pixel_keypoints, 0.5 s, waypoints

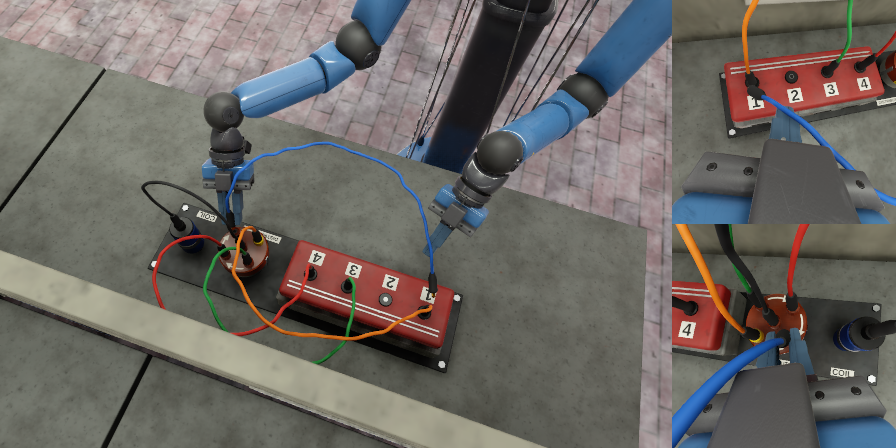R -223 -14 921, -4 90 44, -100 -4 0, 17. L 188 48 852, -44 77 46, -78 -58 23, 0. Base. Camera 1007, 3 -41 -91

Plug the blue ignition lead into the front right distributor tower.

R391417481401488505392488505 L628463500589530500597539500 B500500500
